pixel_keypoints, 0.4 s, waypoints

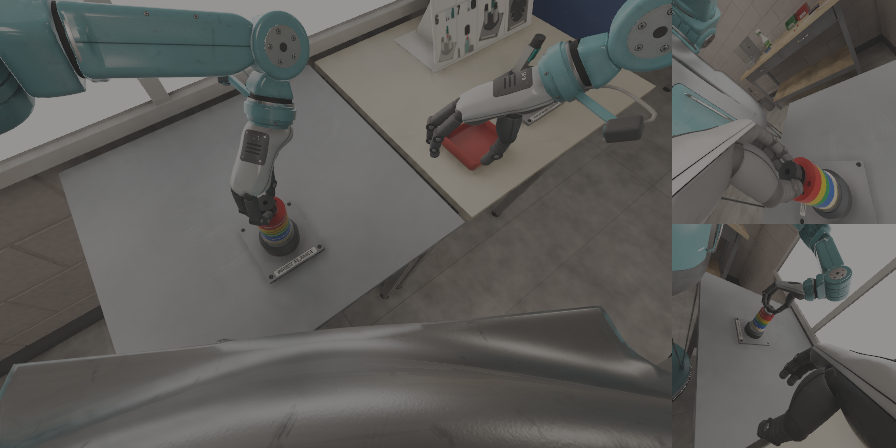R 196 -111 450, 0 45 89, -96 -24 12, 62, tips 15 8 124, 22 85 125, 4 85 125. L -115 -34 469, 1 45 89, 28 -86 43, 23, tips 16 -27 124, 21 -66 126, 4 -64 125. Base. Camera 1358, 0 -44 -90

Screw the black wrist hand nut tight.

R663292498652402498595384499t500500500i500500500m500500500 L408396497442457492416480505t499501500i499499500m500499500 B500500500
